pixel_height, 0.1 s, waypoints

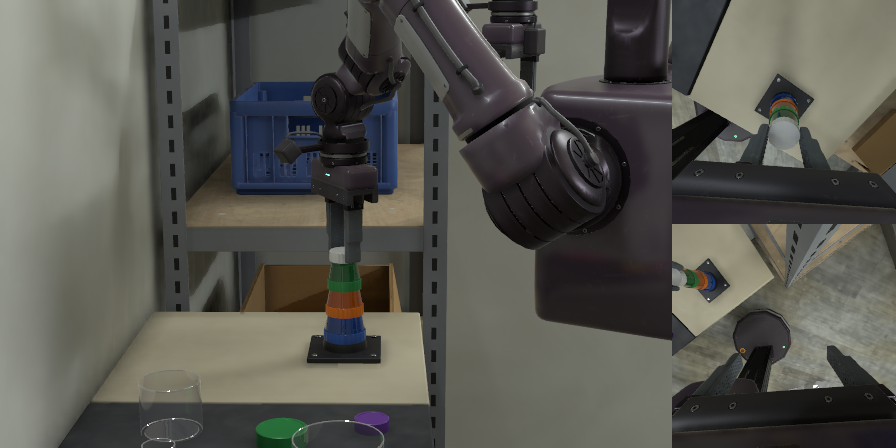R 251 181 1593, 0 100 0, 53 0 85, 110. L 8 358 1460, 0 100 0, -45 0 89, 39. Base. Camera 504, 0 21 98, 100 1 0

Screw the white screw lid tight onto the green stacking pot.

R510107323500500500500 L343250145500555500490 B500500500
